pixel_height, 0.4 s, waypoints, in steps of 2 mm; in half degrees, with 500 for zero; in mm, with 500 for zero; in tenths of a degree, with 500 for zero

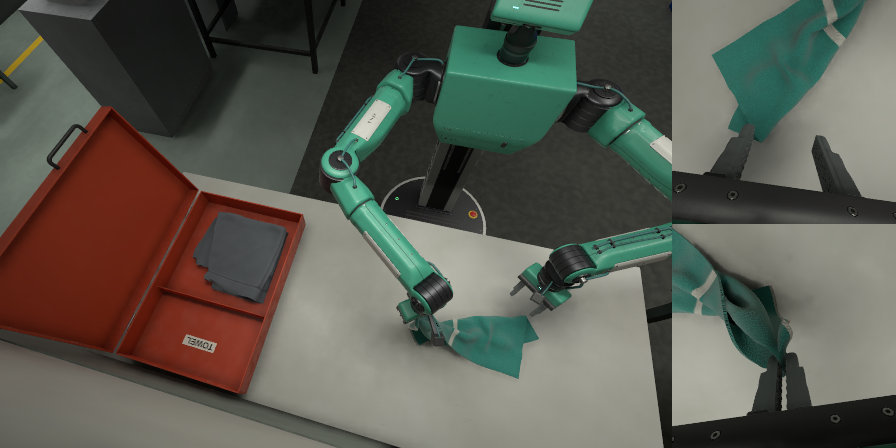R 178 960 203, -1 100 0, -93 -1 -38, 6. L 491 978 237, -13 97 -19, -52 10 85, 60. Base. Camera 1944, -3 89 45, 100 4 0

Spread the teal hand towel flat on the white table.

R413313492500500500499 L553312493506494491500 B500500500
